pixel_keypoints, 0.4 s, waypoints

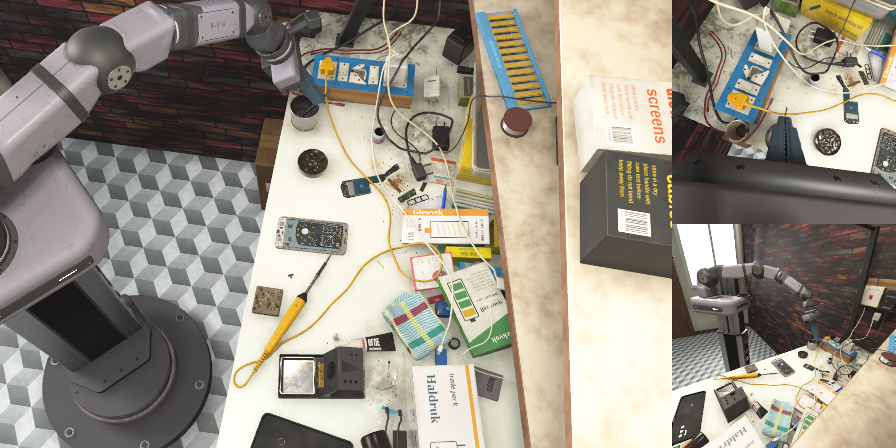R -40 -266 1329, 39 35 85, 14 89 -42, 0. Camera 1165, 4 -44 -90

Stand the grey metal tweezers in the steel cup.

R454262501478298504481321498
